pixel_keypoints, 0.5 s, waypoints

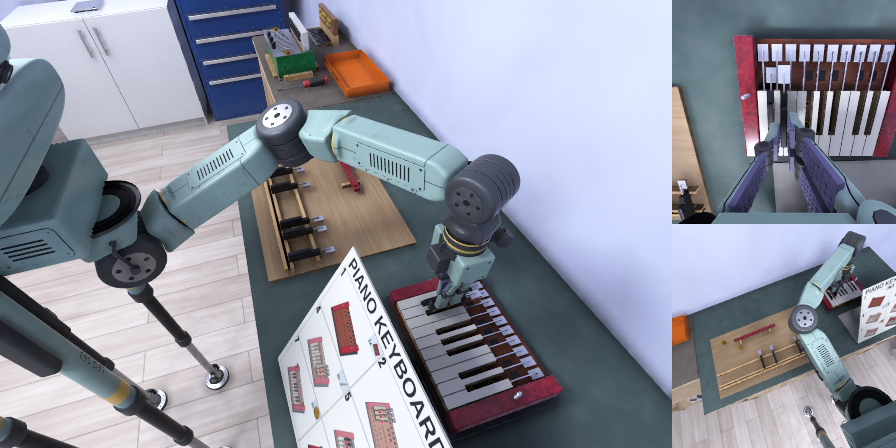R 194 123 618, 5 68 73, 28 69 -66, 8. Base. Camera 641, -4 -68 -73

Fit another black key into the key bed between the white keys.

R620549523603603515609617524 B500500500
